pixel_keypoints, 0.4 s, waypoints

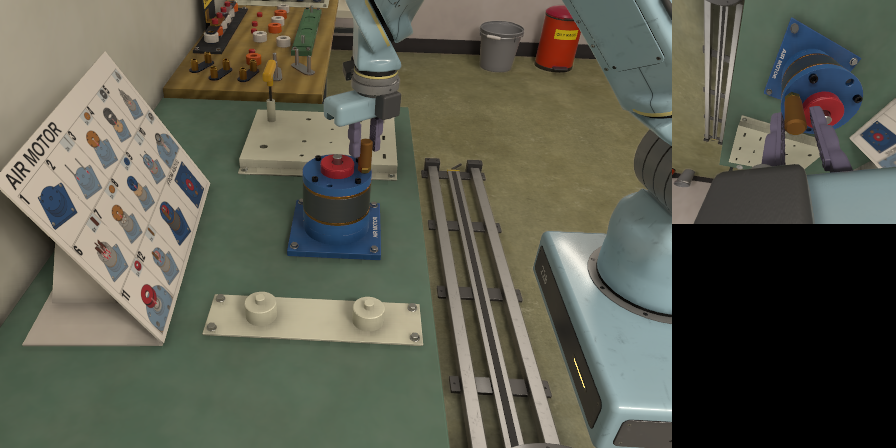R 55 -125 917, -2 81 58, -83 31 -46, 26. Base. Camera 574, 2 -81 -58

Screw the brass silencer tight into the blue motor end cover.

R534264507532365515527386497
